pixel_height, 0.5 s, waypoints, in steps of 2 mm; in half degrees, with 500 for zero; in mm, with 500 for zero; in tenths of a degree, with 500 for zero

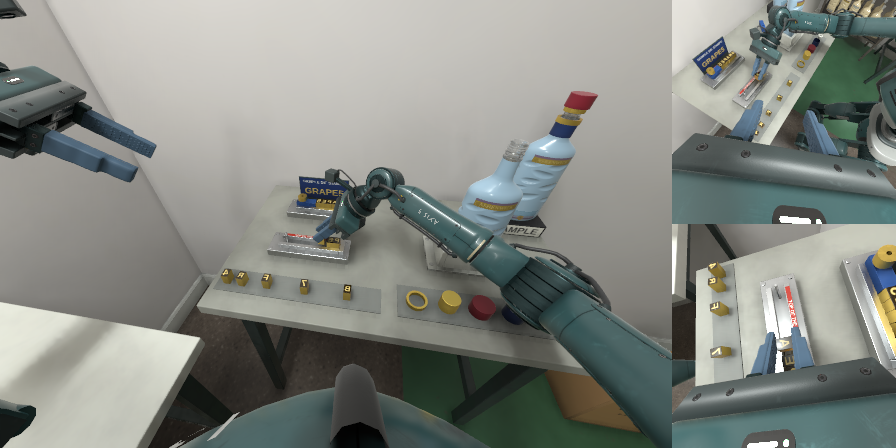R -39 410 442, -66 74 11, 17 0 99, 21. L -256 138 289, 74 65 16, 22 0 -98, 57. Base. Camera 1237, 0 65 76, 100 0 0

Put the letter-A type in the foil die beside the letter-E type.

R321235408500500500492 L133157550 B500500500
